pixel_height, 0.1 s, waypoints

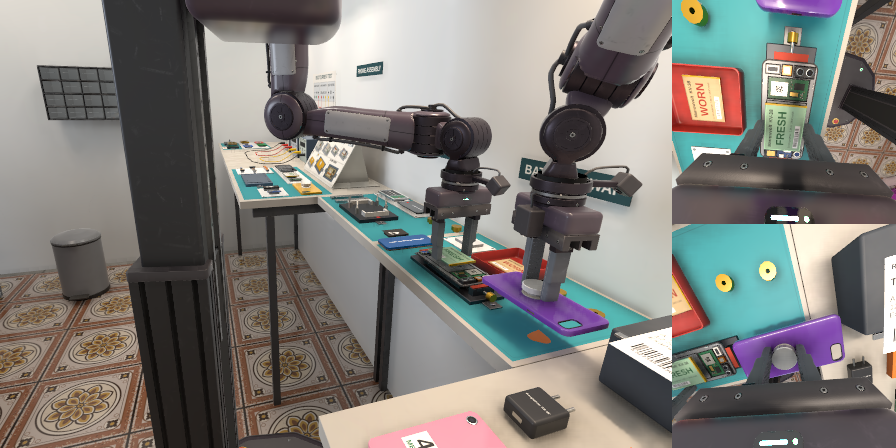R 289 246 487, 0 100 0, 12 0 -99, 34. L 221 273 672, 0 100 0, -95 0 -32, 55. Base. Camera 321, 1 31 95, 100 -2 0

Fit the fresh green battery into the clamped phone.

R539283076500500500488 L450253042500500500487 B500500500
